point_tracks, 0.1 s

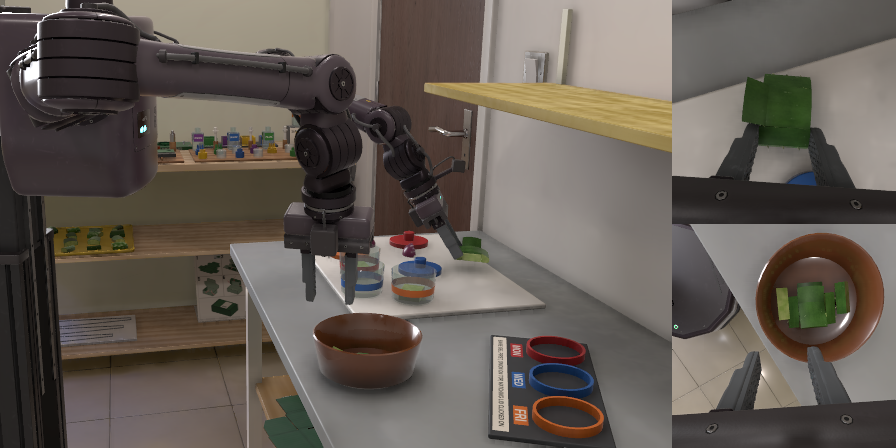R -8 92 1051, 1 90 43, 99 6 -16, 42. L 241 49 1568, 51 85 13, -15 24 -96, 45. Base. Camera 490, 2 -97 -25
0: (328.1, 210.0, 1.000)
1: (306.7, 289.4, 1.056)
2: (352.1, 293.0, 1.046)
10: (425.4, 196.5, 1.552)
11: (455.1, 251.8, 1.537)
12: (455.1, 243.2, 1.599)
base: (0.000, 0.000, 0.000)

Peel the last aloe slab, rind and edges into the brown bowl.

0: (328.2, 210.0, 1.000)
1: (306.8, 289.4, 1.056)
2: (352.2, 293.0, 1.046)
10: (415.0, 195.1, 1.568)
11: (447.6, 246.8, 1.576)
12: (438.6, 238.4, 1.635)
